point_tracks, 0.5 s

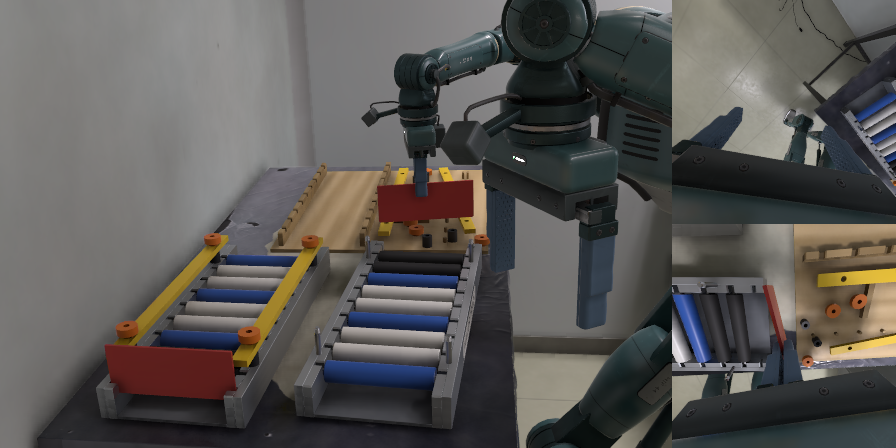R 152 -63 1451, 7 94 35, 1 -35 94, 2. L 167 46 655, 7 94 35, -37 -30 88, 110. Base. Camera 590, -6 -94 -35
0: (417.5, 122.2, 1.410)
1: (420.6, 189.8, 1.441)
2: (419.4, 186.0, 1.462)
10: (545.7, 135.7, 0.613)
11: (498.4, 253.8, 0.712)
12: (594.6, 312.4, 0.598)
base: (0.000, 0.000, 0.000)

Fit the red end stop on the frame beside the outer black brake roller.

0: (416.9, 138.2, 1.366)
1: (418.7, 207.5, 1.398)
2: (420.4, 203.5, 1.417)
10: (545.8, 135.9, 0.613)
11: (498.5, 254.0, 0.712)
12: (594.7, 312.7, 0.598)
